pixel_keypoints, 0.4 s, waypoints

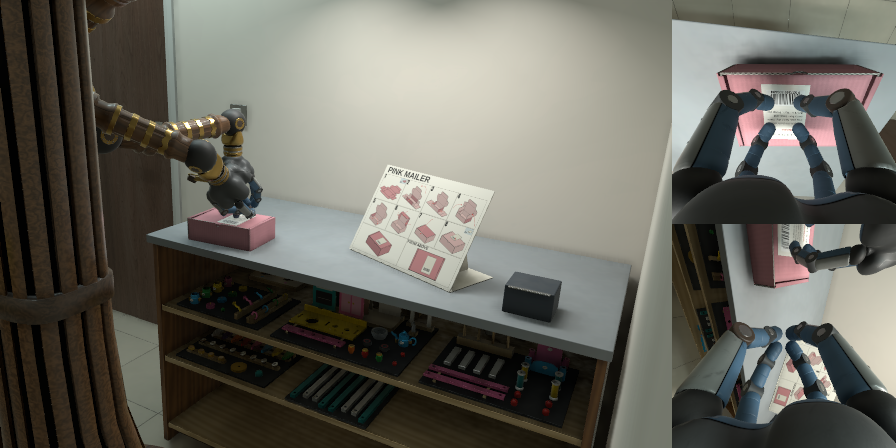R -252 -51 1675, 29 41 87, 85 -53 -3, 14, tips 0 -17 179, 17 0 179, 0 16 179, -17 0 179. L -330 -45 1883, -3 95 30, -93 8 -35, 45, tips 0 32 179, 32 0 179, 0 -33 179, -33 0 179. Base. Camera 1447, 4 -96 -29

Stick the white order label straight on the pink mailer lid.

R412433481425472479432466480i500500500m499500500r500500501 L396433499388488499405486498t500500500i500500500m500500500r500500500 B500500500
